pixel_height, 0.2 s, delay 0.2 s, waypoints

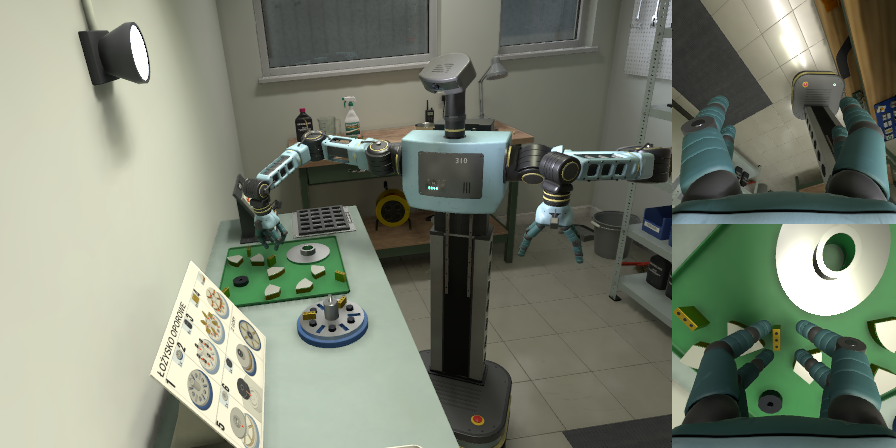R -275 697 1489, 11 98 17, 87 -1 -50, 25, tips 19 -21 131, 19 20 131, -19 20 131, -19 -20 131. L 497 575 1059, 0 100 0, -91 0 42, 112, tips 19 66 131, 19 -66 131, -19 -66 131, -19 66 131. Base. Camera 783, -3 40 92, 100 8 0

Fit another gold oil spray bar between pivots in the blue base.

R272246069500500501501i500500500m500499499r500500500 L550251208500500500500 B500500500
